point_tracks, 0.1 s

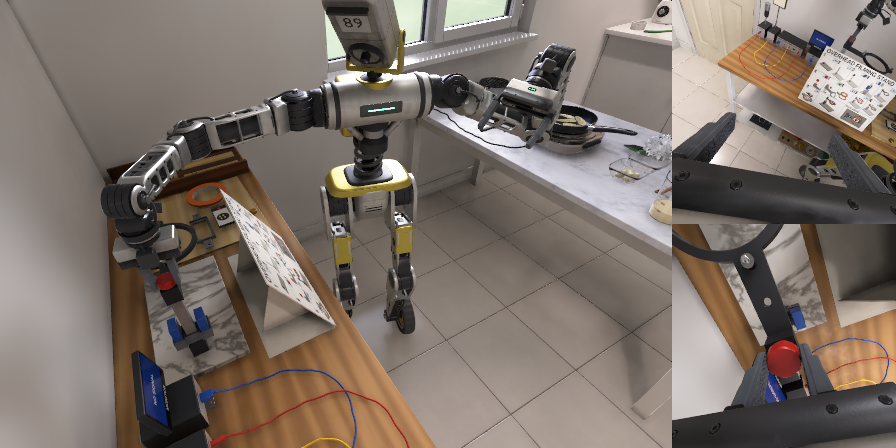R -365 120 787, 5 77 63, 94 -25 22, 37. L 395 -212 855, -58 82 0, -69 -49 53, 110. Base. Camera 849, -5 -77 -64
0: (143.1, 237.0, 0.711)
1: (150.6, 282.8, 0.780)
2: (178.2, 275.4, 0.793)
10: (534.3, 90.0, 0.856)
11: (479.5, 122.4, 0.890)
12: (531.9, 142.3, 0.821)
base: (0.000, 0.000, 0.000)

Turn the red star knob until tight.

0: (143.2, 238.1, 0.712)
1: (153.0, 282.0, 0.785)
2: (176.6, 277.4, 0.791)
10: (534.3, 90.1, 0.855)
11: (479.4, 122.4, 0.889)
12: (531.8, 142.4, 0.821)
